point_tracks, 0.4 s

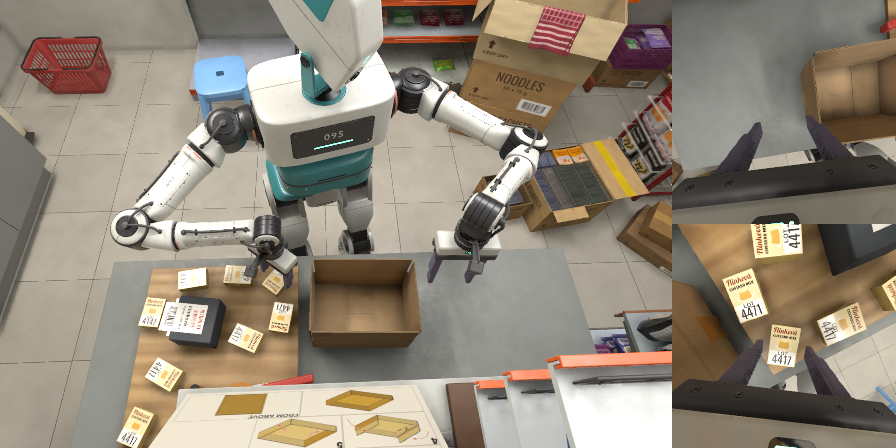R -170 147 1114, -5 51 86, -81 -52 26, 75. L 274 127 945, -1 58 82, -100 -1 -1, 80. Base. Camera 1124, 1 -46 -89
0: (271.9, 256.2, 1.011)
1: (288.6, 283.8, 1.102)
2: (262.9, 265.3, 1.127)
10: (462.1, 249.7, 0.847)
11: (427.7, 275.5, 0.944)
12: (469.1, 275.8, 0.945)
base: (0.000, 0.000, 0.000)

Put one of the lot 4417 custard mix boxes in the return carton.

0: (273.5, 260.7, 1.041)
1: (289.7, 287.3, 1.132)
2: (264.6, 269.2, 1.157)
10: (462.0, 249.8, 0.847)
11: (427.7, 275.6, 0.944)
12: (469.0, 275.8, 0.945)
